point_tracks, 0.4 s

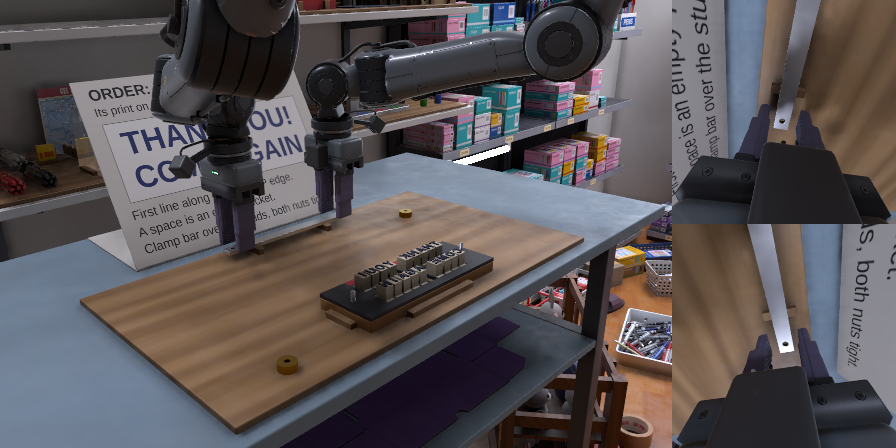R -2 -29 1062, 3 94 34, -68 -24 70, 34. L -149 22 936, 3 94 34, 68 23 -70, 34. Base. Camera 1177, -3 -94 -34
0: (331.7, 136.5, 1.020)
1: (344.7, 209.3, 1.043)
2: (323.2, 202.4, 1.081)
10: (228.9, 160.0, 0.895)
11: (246.3, 242.1, 0.917)
12: (225.9, 233.2, 0.955)
base: (0.000, 0.000, 0.000)

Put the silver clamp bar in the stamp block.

0: (331.9, 140.6, 1.023)
1: (344.8, 213.1, 1.045)
2: (323.4, 206.0, 1.083)
10: (229.3, 164.4, 0.898)
11: (246.7, 246.1, 0.920)
12: (226.4, 237.0, 0.958)
